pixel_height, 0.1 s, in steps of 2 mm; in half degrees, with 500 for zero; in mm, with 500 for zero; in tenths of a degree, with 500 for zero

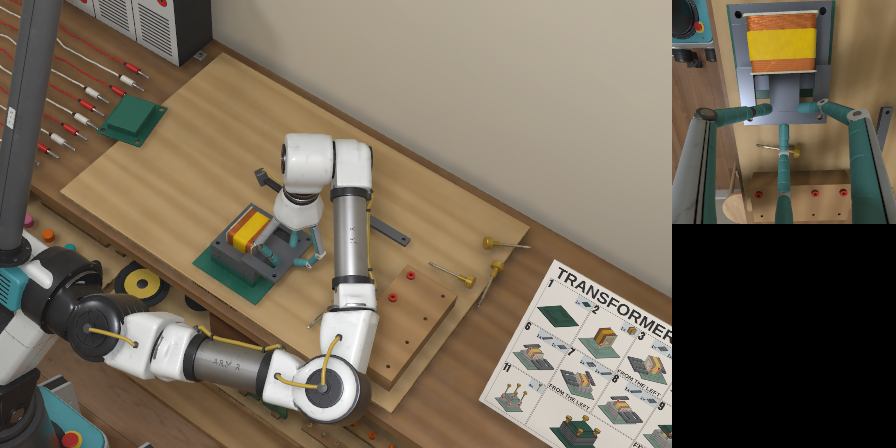R 10 1456 999, -6 100 5, 92 3 39, 31, tips 0 -25 198, 24 14 198, -12 7 197. Base. Camera 2343, 5 80 59, 100 -6 0

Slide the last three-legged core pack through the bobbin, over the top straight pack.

R281251444501501500533t501553474i438459457m544471471 B500500500
